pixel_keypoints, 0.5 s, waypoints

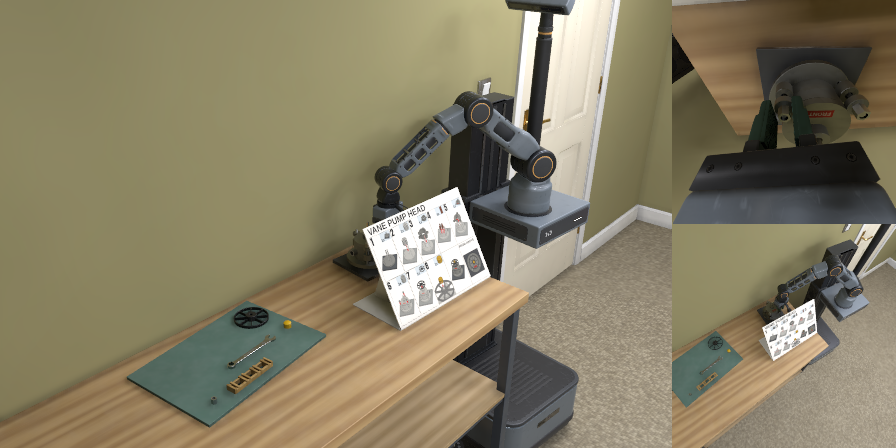R 165 31 2195, 2 90 44, -63 35 -69, 21. Base. Camera 1097, -2 -90 -43

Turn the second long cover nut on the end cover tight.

R551462500547509501553516499
